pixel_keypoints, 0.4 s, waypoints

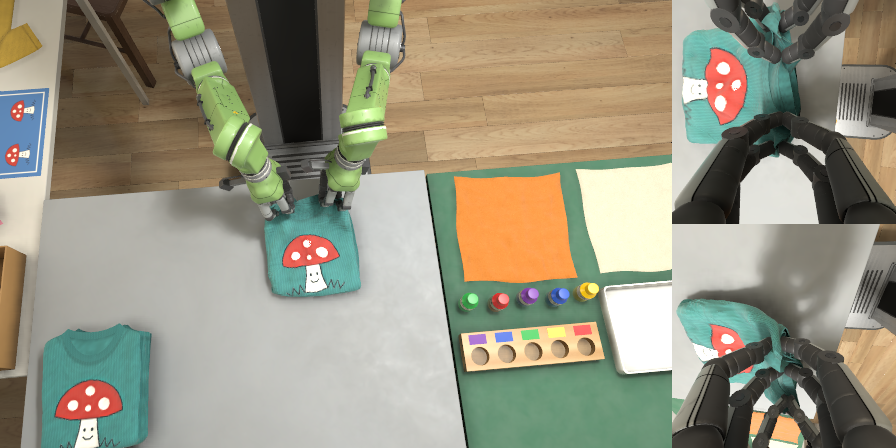R -118 -44 1168, 23 41 89, -12 -89 44, 0, tips 18 -16 145, 18 0 145, -18 7 148, -18 -8 148. L -12 -61 1174, -24 45 86, -12 -89 43, 0, tips 19 3 147, 18 -6 148, -18 -16 145, -18 0 145. Base. Camera 1179, 0 -32 -95

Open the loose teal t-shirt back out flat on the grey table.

R425429448445478453444469451t500529484i500462468m500455464r500546463 L509411448494455452495466451t500469478i500546463m500541475r500463469 B500500500
